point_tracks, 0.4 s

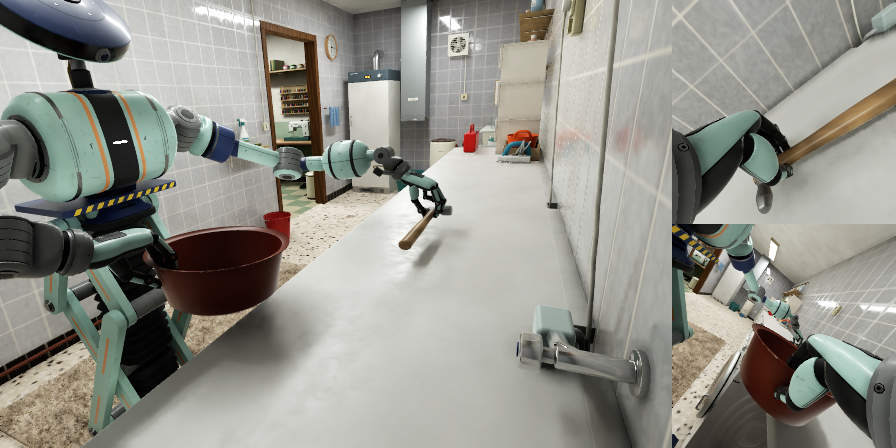R -301 92 651, 34 71 62, 50 -69 51, 0, tips 16 36 123, 21 51 125, 4 49 122, -12 49 121. L 274 -31 1123, 23 94 23, -87 10 49, 17, tips 14 -36 124, 23 -68 125, 6 -69 125, -10 -43 55. Camera 1305, -5 -95 -30
0: (110.9, 227.7, 0.577)
1: (156.1, 280.9, 0.646)
2: (164.7, 272.0, 0.656)
3: (0.016, 0.036, 0.123)
4: (0.021, 0.051, 0.125)
5: (0.004, 0.049, 0.122)
6: (-0.012, 0.049, 0.121)
10: (420.0, 173.3, 1.095)
11: (421.3, 213.4, 1.132)
12: (433.6, 212.0, 1.113)
13: (0.014, -0.036, 0.124)
14: (0.023, -0.068, 0.125)
15: (0.006, -0.069, 0.125)
16: (-0.010, -0.043, 0.055)

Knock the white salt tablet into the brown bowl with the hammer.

0: (127.7, 236.0, 0.532)
1: (178.5, 294.6, 0.591)
2: (188.9, 285.6, 0.598)
3: (0.015, 0.074, 0.102)
4: (0.019, 0.026, 0.111)
5: (0.006, 0.038, 0.114)
6: (-0.011, 0.041, 0.117)
10: (426.0, 185.8, 1.113)
11: (429.1, 224.5, 1.147)
12: (436.4, 223.9, 1.136)
13: (0.018, -0.069, 0.106)
14: (0.021, -0.049, 0.118)
15: (0.005, -0.052, 0.117)
16: (-0.010, -0.043, 0.056)
